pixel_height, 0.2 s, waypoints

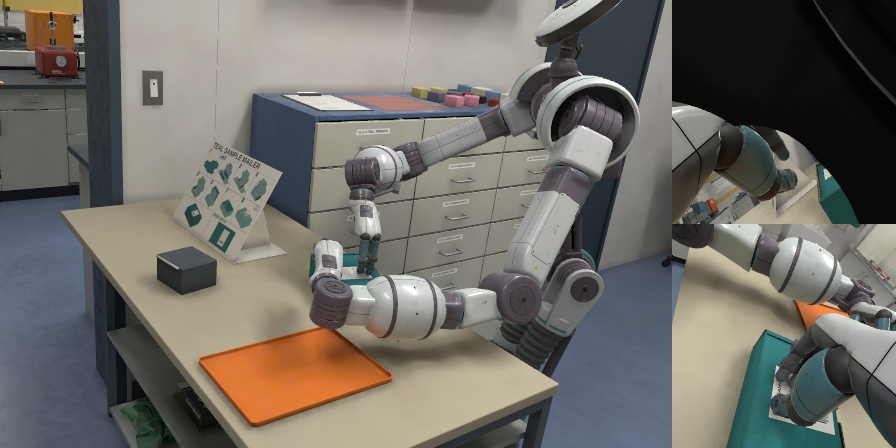R 141 663 1566, 0 100 0, 4 0 -100, 18, tips 22 39 153, 30 77 154, 6 77 155. L 23 635 1469, -18 53 83, 3 84 -54, 5, tips 22 -40 154, 24 -76 155, 9 -54 93. Base. Camera 759, 3 33 94, 100 -9 0

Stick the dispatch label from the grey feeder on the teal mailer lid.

R364267087499500500504t501496501i500500500m500500500 L332268128495504491501t500500500i500501500m500500499 B500500500
